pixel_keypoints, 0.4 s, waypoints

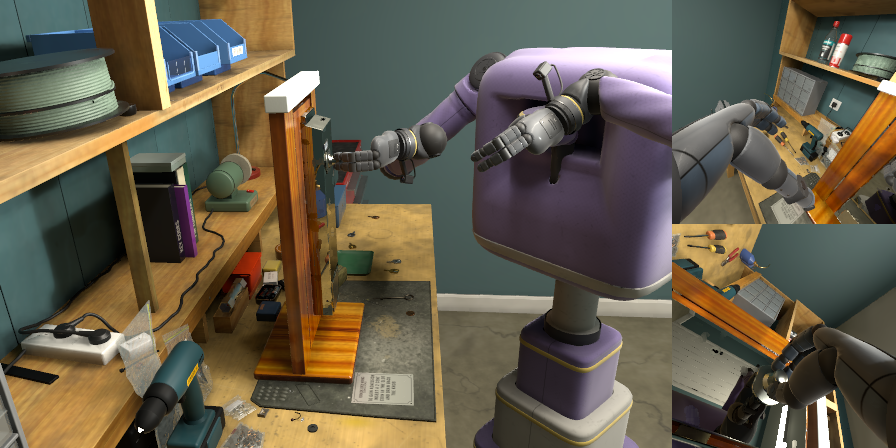R 12 -124 1072, -99 5 12, -10 25 -96, 14, tips 17 21 106, 26 50 107, 7 50 107. L 248 -116 896, -73 45 51, 39 -33 86, 83, tips 17 11 104, 26 -92 107, 7 -92 107. Camera 718, -5 -92 -38

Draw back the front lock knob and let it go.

R565401488504406482503409493t502524492i500484492m500491496 L718331501654383501645403501
